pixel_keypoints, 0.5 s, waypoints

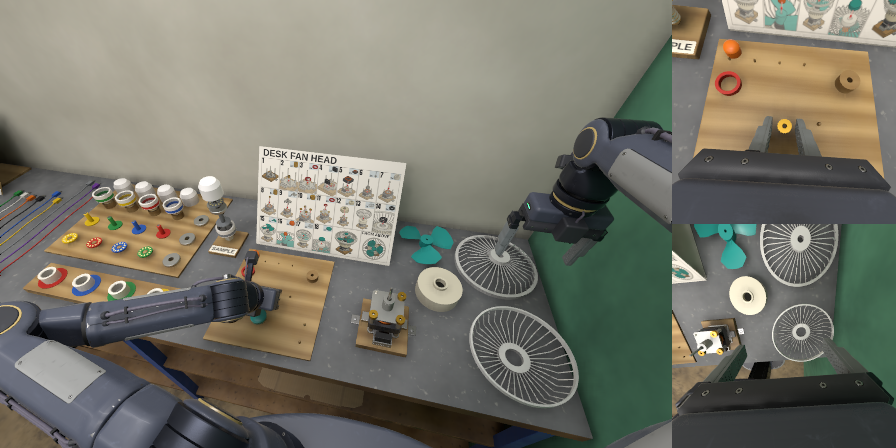R 371 53 549, 0 70 71, 98 14 -14, 110. L -178 185 783, 12 18 98, 98 15 -15, 32. Base. Camera 712, 0 -70 -71

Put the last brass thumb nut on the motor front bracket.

R732469499659533500734549500 L415606500436603503429601497 B500500500
